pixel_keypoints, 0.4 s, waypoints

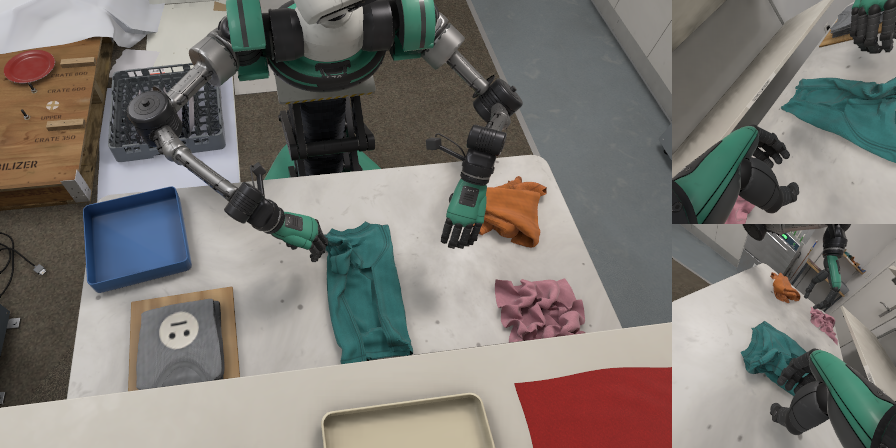R -74 48 1156, 0 53 85, 100 -2 2, 26, tips 15 26 124, 21 67 125, 4 68 125, -13 68 122, -28 70 110. L 256 14 1144, -1 53 85, 31 -80 51, 36, tips 15 -22 124, 21 -72 126, 4 -72 126, -13 -72 122, -28 -74 110. Base. Camera 1093, 2 -53 -85

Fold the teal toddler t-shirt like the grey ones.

R463511530473552533506537505t500479500i500522500m500522500r500522500l501518500 L624462500614491501610525498t500501500i500499500m500500500r500501500l500500500 B500500500
